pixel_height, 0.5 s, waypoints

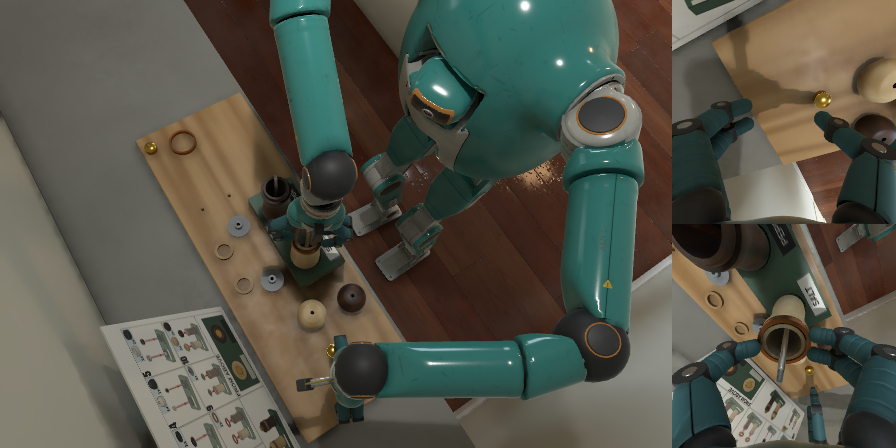R 27 865 286, -9 99 -6, 99 10 4, 47, tips 0 -33 131, 12 31 131, -12 31 132. L 95 935 51, -1 100 0, -13 0 99, 66, tips 0 42 142, 12 -41 142, -12 -41 143. Base. Camera 1010, 8 94 34, 100 -9 0

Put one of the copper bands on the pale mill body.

R306238143500500500505t500497504i500503504m500503504 L341380074500500500499t500499500i500500500m500501499 B500500500
